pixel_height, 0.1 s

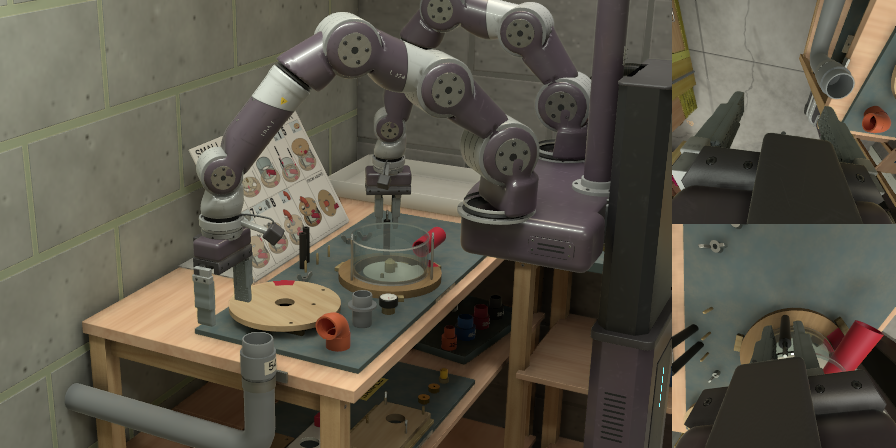R 110 772 2178, 0 99 11, 100 0 4, 24. L -177 697 1564, 0 100 0, 47 0 88, 94. Base. Camera 876, 0 34 94, 100 0 0

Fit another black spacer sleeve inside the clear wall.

R386213120500500500500 L224304179500500500500 B500500500
